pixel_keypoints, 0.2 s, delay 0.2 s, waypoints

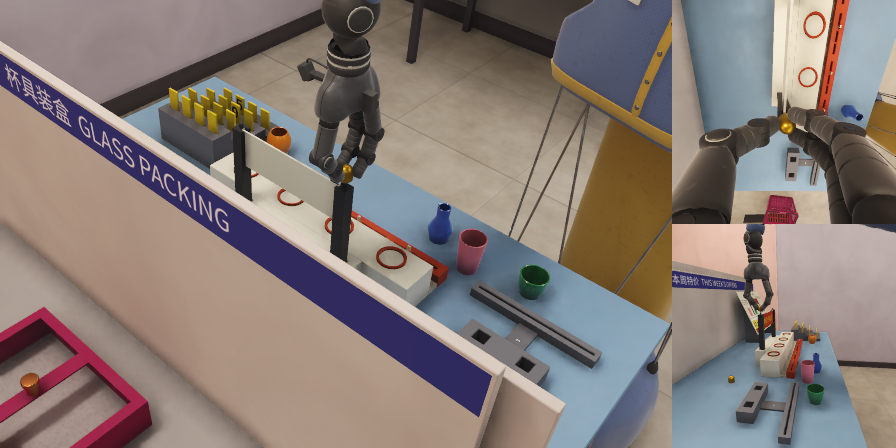R 12 -89 1121, -3 73 68, 66 -50 56, 8, tips 0 -16 176, 15 14 178, -15 16 178. Base. Camera 942, 6 -75 -65

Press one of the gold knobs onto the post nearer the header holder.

R509323504502424506510416501t500515494i500491497m500485494 B500501500
